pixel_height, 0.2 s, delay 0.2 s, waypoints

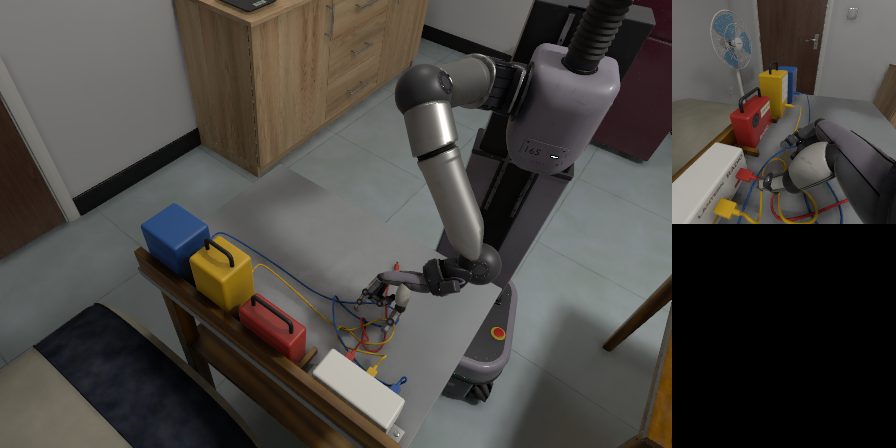R 114 684 418, -49 67 -55, -73 2 68, 31, tips 12 11 106, 12 71 107, 6 37 62, -8 34 56. Base. Camera 788, 5 73 68, 100 -7 0

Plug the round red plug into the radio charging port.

R373315104500500500529t501479497i501518497r500500500 B500500500
